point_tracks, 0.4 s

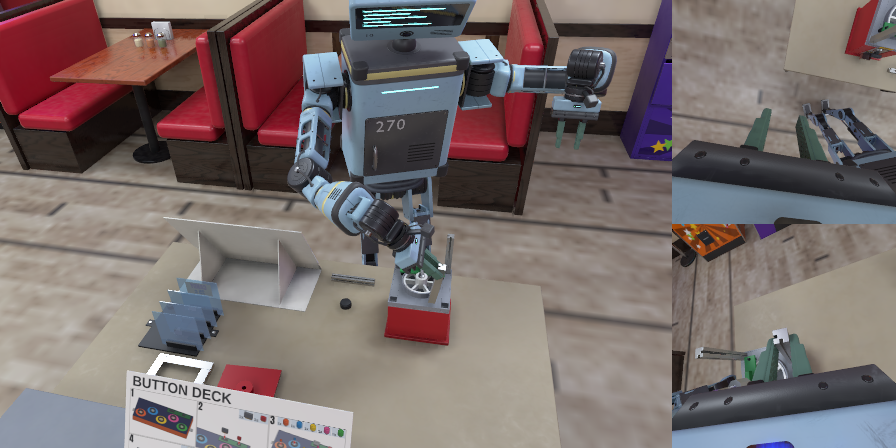R 245 112 1210, 71 59 38, -21 70 -69, 17. L 628 -218 1359, -1 90 44, -96 -13 25, 36. Base. Camera 1074, -5 -81 -58
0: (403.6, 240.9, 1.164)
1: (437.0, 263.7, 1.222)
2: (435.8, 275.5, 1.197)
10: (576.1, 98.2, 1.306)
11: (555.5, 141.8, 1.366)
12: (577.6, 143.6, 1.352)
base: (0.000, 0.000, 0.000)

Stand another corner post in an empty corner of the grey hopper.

0: (414.2, 241.7, 1.167)
1: (446.6, 267.5, 1.220)
2: (446.0, 274.2, 1.205)
10: (576.1, 98.1, 1.306)
11: (555.5, 141.8, 1.366)
12: (577.6, 143.6, 1.352)
